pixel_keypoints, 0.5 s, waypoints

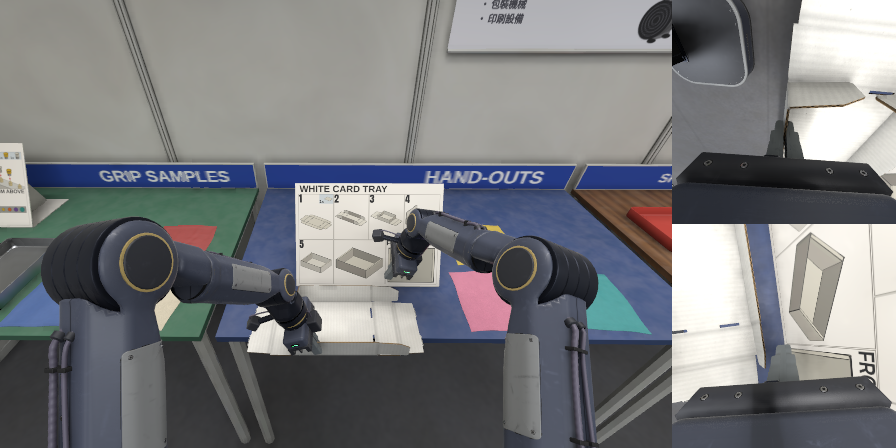R 148 141 873, -25 63 74, 5 -75 66, 0. L -46 290 736, 34 75 57, 0 -61 79, 2. Base. Camera 1510, 0 -80 -61

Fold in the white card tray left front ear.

R569552525551590523550581523 L459638500480678496480687504 B500500500
